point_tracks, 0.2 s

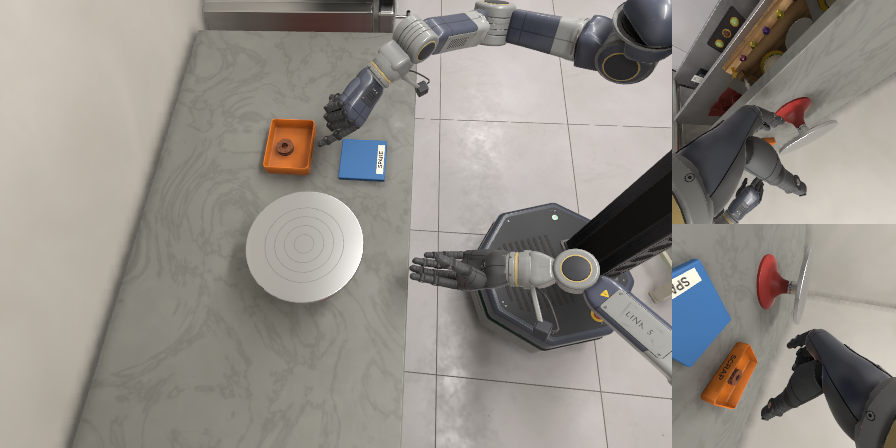R -17 -224 932, -76 10 65, -19 91 -37, 72, tips 15 -12 123, 15 105 124, 6 43 75, -10 40 66, -22 39 60. L 166 78 780, -96 -24 -12, 19 -32 -93, 96, tips 15 12 123, 21 -102 125, 4 -106 125, -13 -107 122, -28 -104 102. Base. Camera 1757, -8 -39 -92
0: (372.6, 103.5, 0.855)
1: (331.5, 101.9, 0.949)
2: (323.0, 136.9, 0.915)
3: (0.015, -0.012, 0.123)
4: (0.015, 0.105, 0.124)
5: (0.006, 0.043, 0.075)
6: (-0.010, 0.040, 0.066)
7: (-0.022, 0.039, 0.060)
10: (488.4, 281.5, 0.794)
11: (440.6, 258.6, 0.726)
12: (415.3, 273.5, 0.834)
13: (0.015, 0.012, 0.123)
14: (0.021, -0.102, 0.125)
15: (0.004, -0.106, 0.125)
16: (-0.013, -0.107, 0.122)
17: (-0.028, -0.104, 0.102)
base: (0.000, 0.000, 0.000)

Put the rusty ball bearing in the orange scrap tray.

done
